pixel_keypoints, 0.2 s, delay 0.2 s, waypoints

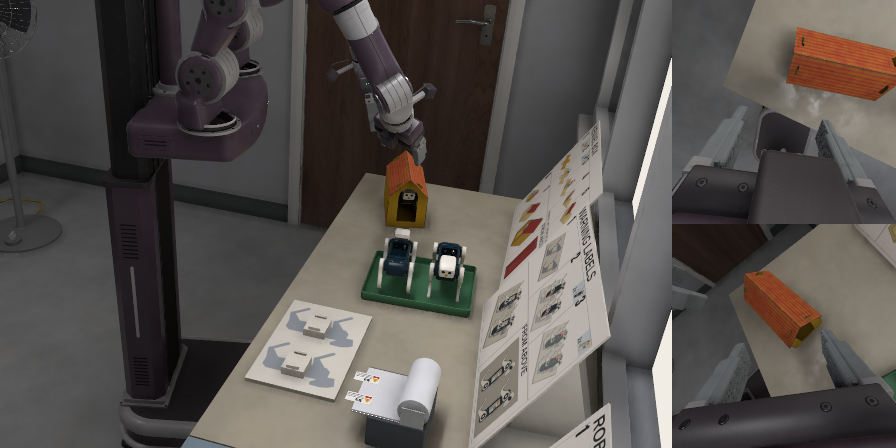R 146 -165 1619, 17 39 91, 77 52 -37, 80. L 96 -257 1815, 16 87 46, -1 47 -88, 80. Base. Camera 1636, 5 -88 -47

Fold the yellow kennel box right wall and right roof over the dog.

done
